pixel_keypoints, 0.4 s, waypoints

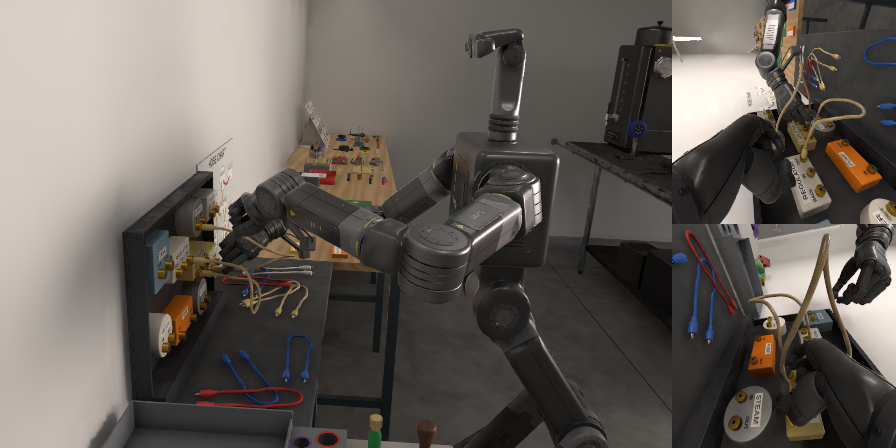R -262 112 1390, -76 65 -2, -2 -5 -100, 0, tips 17 37 106, 20 55 108, 7 45 63, -10 43 56, -22 42 51. L -215 32 1212, -78 53 33, -20 29 -94, 5, tips 18 -32 106, 18 -62 108, 7 -43 74, -10 -40 66, -22 -39 60. Base. Camera 1513, 4 -95 -29

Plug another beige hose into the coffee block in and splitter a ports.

R423521500384571502382571498t501507497i500493496m500499502r500500500l501499501 L437474500390527498396519502t500501500i500500500m500500499r500500500l500500500 B500500500
